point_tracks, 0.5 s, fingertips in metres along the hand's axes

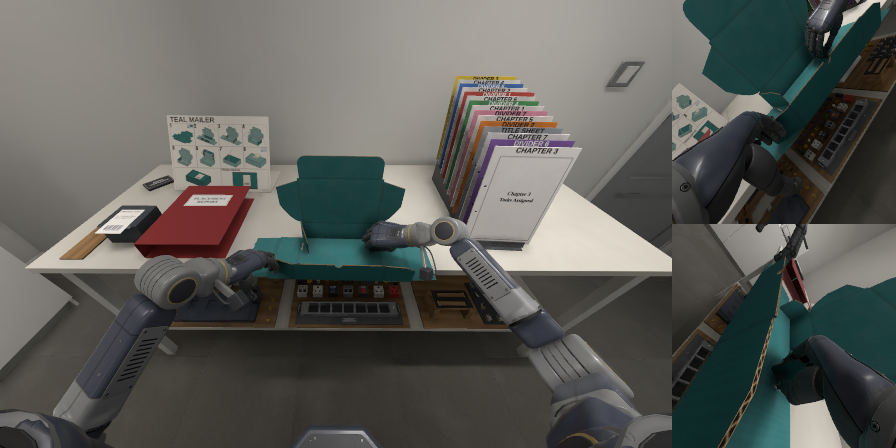R 120 76 698, -14 36 92, -96 -27 -4, 0, tips 17 46 120, 20 59 124, 4 58 124, -13 57 121, -28 59 109. L -184 148 571, 8 64 76, -45 71 -55, 67, tips 15 -6 125, 21 -88 125, 4 -88 125, -12 -89 122, -28 -91 109. Base. Head 0 41. Camera 1330, 0 -75 -66
0: (387.4, 235.5, 0.587)
1: (376.7, 248.2, 0.698)
2: (370.5, 246.5, 0.697)
3 thumb: (0.017, 0.046, 0.120)
4 index: (0.020, 0.059, 0.124)
5 middle: (0.004, 0.058, 0.124)
6 ring: (-0.013, 0.057, 0.121)
7 little: (-0.028, 0.059, 0.109)
10: (244.5, 256.2, 0.480)
11: (251.6, 296.3, 0.547)
12: (273.1, 267.2, 0.595)
13 thumb: (0.015, -0.006, 0.125)
14 index: (0.021, -0.088, 0.125)
15 middle: (0.004, -0.088, 0.125)
16 ring: (-0.012, -0.089, 0.122)
17 little: (-0.028, -0.091, 0.109)
base: (0.000, 0.000, 0.000)
head: (0.004, 0.718)

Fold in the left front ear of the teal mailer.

0: (385.9, 239.5, 0.600)
1: (376.2, 252.0, 0.711)
2: (370.1, 250.4, 0.710)
3 thumb: (0.017, 0.050, 0.119)
4 index: (0.021, 0.053, 0.123)
5 middle: (0.004, 0.056, 0.123)
6 ring: (-0.012, 0.055, 0.120)
7 little: (-0.027, 0.057, 0.108)
10: (284.2, 241.7, 0.507)
11: (289.2, 281.7, 0.574)
12: (296.9, 253.3, 0.627)
13 thumb: (0.015, -0.008, 0.125)
14 index: (0.021, -0.085, 0.125)
15 middle: (0.004, -0.086, 0.125)
16 ring: (-0.012, -0.086, 0.122)
17 little: (-0.028, -0.087, 0.109)
